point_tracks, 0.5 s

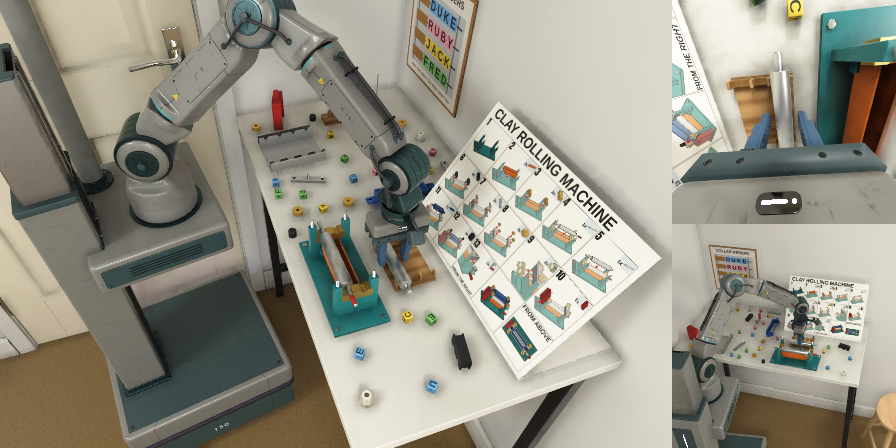R 114 64 1000, 0 70 72, -95 23 -23, 39. Camera 796, 0 -70 -72
0: (397.3, 212.4, 0.914)
1: (405.5, 251.6, 1.006)
2: (378.2, 258.8, 0.993)

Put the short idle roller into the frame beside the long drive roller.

0: (397.4, 214.2, 0.916)
1: (396.7, 255.5, 1.004)
2: (387.4, 258.0, 1.000)
